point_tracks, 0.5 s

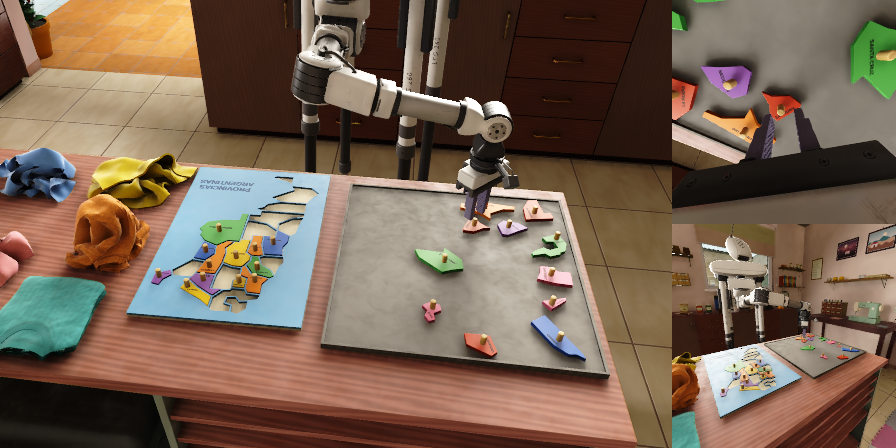R 310 -30 1276, -1 77 64, -79 39 -48, 28. Base. Camera 1631, 1 -77 -64
0: (483.8, 164.8, 1.199)
1: (481.3, 205.5, 1.287)
2: (466.8, 213.7, 1.264)
base: (0.000, 0.000, 0.000)

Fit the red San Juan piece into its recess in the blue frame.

0: (484.6, 169.3, 1.207)
1: (482.4, 209.5, 1.295)
2: (467.9, 217.7, 1.273)
